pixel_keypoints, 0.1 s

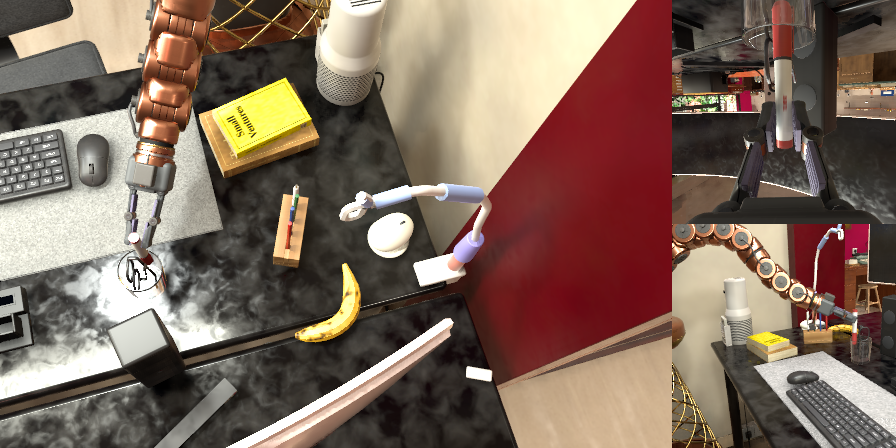R -333 22 1175, -21 97 9, 98 21 2, 16. Camera 1309, 9 -35 -93

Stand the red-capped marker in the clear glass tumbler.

R319424520300524520312527520
